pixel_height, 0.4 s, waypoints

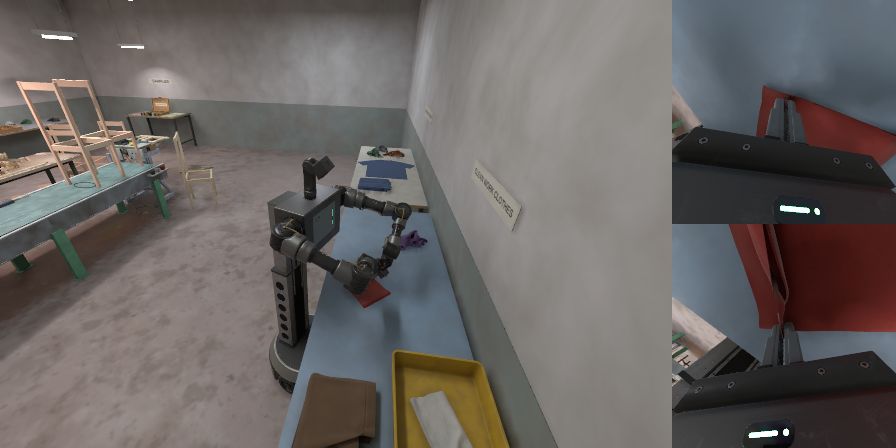R 104 1141 1224, -25 91 34, 52 42 -75, 5. L 257 1141 1330, -24 91 35, 52 42 -75, 3. Base. Camera 1180, 1 50 86, 100 -2 0

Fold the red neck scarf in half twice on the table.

R348286036499500499502 L372275035499500499497 B500500500
